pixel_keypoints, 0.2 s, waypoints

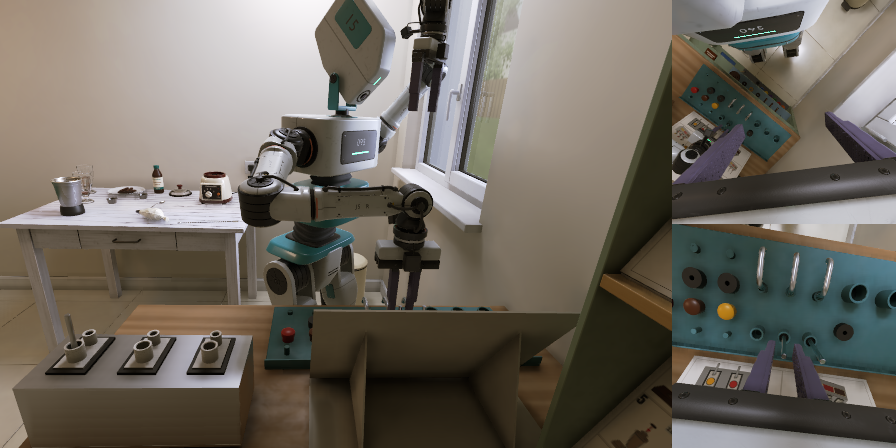R 143 198 772, -5 94 33, 100 2 9, 28. L 246 -330 968, -5 94 33, 58 -24 78, 128. Base. Camera 539, 5 -94 -33

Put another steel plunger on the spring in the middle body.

R568557499558629501567629498 L592255500 B500500500
